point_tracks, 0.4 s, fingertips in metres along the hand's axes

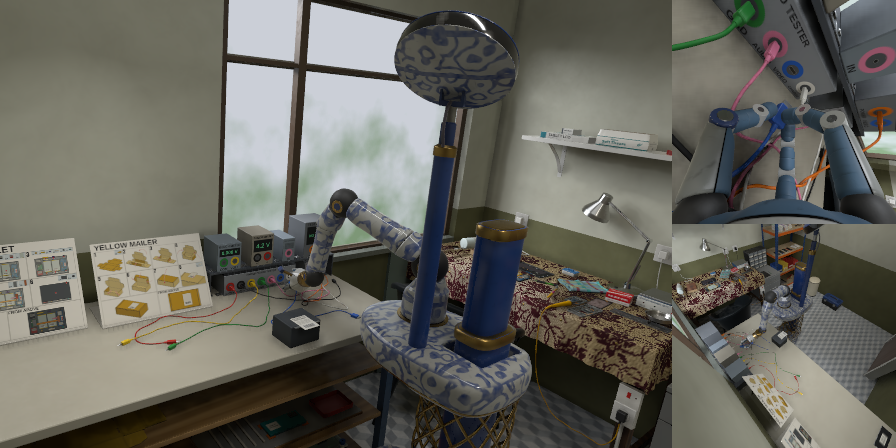R -177 236 2024, -38 19 90, 74 -52 42, 9, tips 0 -17 145, 5 2 140, -10 12 144. Base. Camera 818, 9 -96 -26
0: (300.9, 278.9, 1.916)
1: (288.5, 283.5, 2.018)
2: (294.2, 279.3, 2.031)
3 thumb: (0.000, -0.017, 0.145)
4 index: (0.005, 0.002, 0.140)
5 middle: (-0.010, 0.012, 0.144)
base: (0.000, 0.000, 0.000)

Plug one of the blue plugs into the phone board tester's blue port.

0: (301.7, 276.7, 1.934)
1: (287.9, 282.1, 2.032)
2: (291.7, 279.5, 2.042)
3 thumb: (0.000, -0.007, 0.140)
4 index: (0.002, 0.001, 0.138)
5 middle: (0.000, 0.000, 0.137)
